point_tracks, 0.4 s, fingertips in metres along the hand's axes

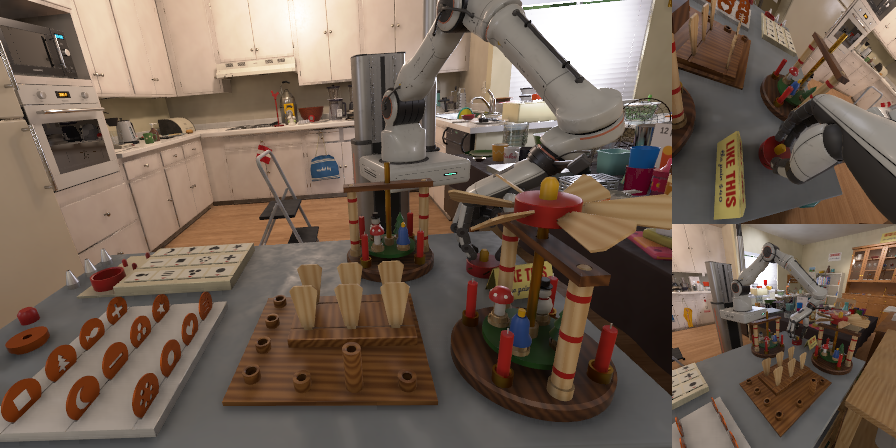R 313 56 698, 6 93 36, -88 -12 47, 32, tips 21 40 176, 34 93 178, 9 93 178, -14 57 94, -30 56 85. Base. Camera 371, -8 -93 -35
0: (491.5, 194.1, 0.655)
1: (499.4, 251.8, 0.686)
2: (472.3, 247.9, 0.710)
3 thumb: (0.021, 0.040, 0.176)
4 index: (0.034, 0.093, 0.178)
5 middle: (0.009, 0.093, 0.178)
6 ring: (-0.014, 0.057, 0.094)
7 little: (-0.030, 0.056, 0.085)
base: (0.000, 0.000, 0.000)

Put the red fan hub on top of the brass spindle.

0: (491.4, 194.6, 0.656)
1: (496.2, 251.7, 0.689)
2: (475.3, 248.7, 0.708)
3 thumb: (0.021, 0.045, 0.176)
4 index: (0.034, 0.084, 0.179)
5 middle: (0.009, 0.086, 0.178)
